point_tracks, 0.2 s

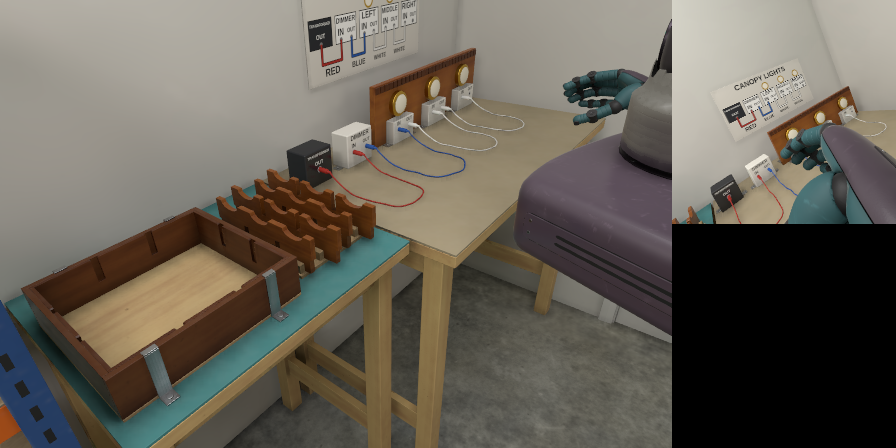R 425 -215 830, -87 21 44, 14 -75 64, 79, tips 15 0 124, 21 92 125, 4 95 125, -13 95 122, -28 95 107. Camera 549, -6 -86 -51
0: (655.2, 78.4, 0.777)
1: (580.8, 118.7, 0.798)
2: (570.5, 85.7, 0.861)
3: (0.015, 0.000, 0.124)
4: (0.021, 0.092, 0.125)
5: (0.004, 0.095, 0.125)
6: (-0.013, 0.095, 0.122)
7: (-0.028, 0.095, 0.107)

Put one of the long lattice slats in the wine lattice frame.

0: (608.4, 86.5, 0.783)
1: (535.7, 125.7, 0.820)
2: (532.2, 101.6, 0.871)
3: (0.015, 0.013, 0.124)
4: (0.021, 0.080, 0.125)
5: (0.004, 0.083, 0.125)
6: (-0.013, 0.083, 0.122)
7: (-0.028, 0.082, 0.109)
